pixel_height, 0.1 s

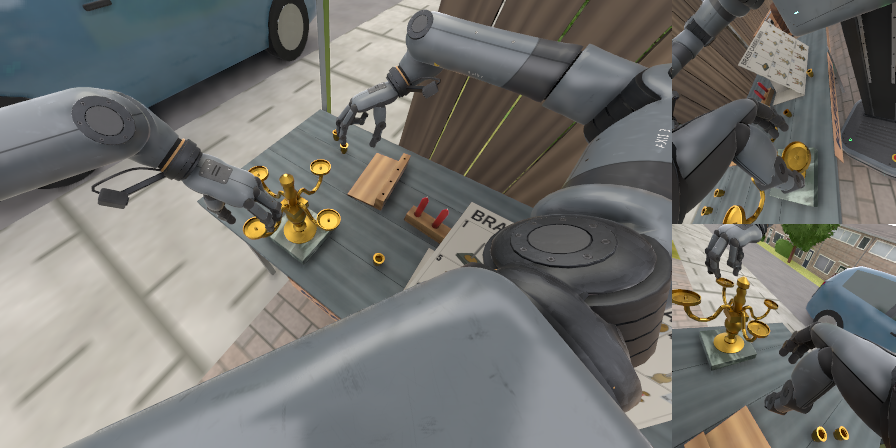R 59 385 485, -16 96 -22, -99 -17 1, 61, tips 17 8 124, 27 86 125, 6 85 125, -13 40 67. L -167 373 232, 4 100 1, -99 4 11, 67, tips 17 -5 124, 27 -88 125, 6 -88 125, -13 -41 67. Base. Head -23 59. Camera 592, 0 86 51, 100 0 0

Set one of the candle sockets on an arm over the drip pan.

R355133198503520498493t500504500i500497500m500496500r500500501 L238208235494491497501t500500500i500500500m500500500r500500500 B500500500
